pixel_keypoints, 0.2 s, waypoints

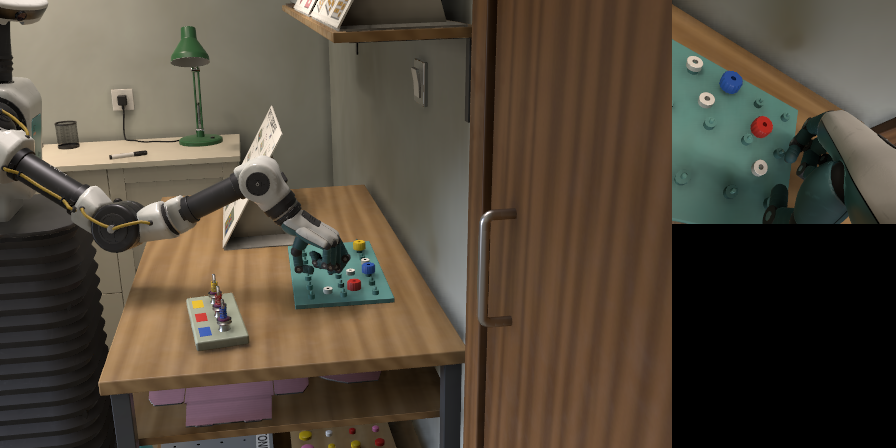R -29 101 1475, 2 95 31, 100 1 -10, 13, tips 18 27 106, 18 67 108, 6 43 74, -10 40 66, -22 39 59. Base. Camera 594, -3 -95 -30

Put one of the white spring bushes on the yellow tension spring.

R489489509481577509502577509t500499501i500501500m500500499r500501499l500500500 B500500499
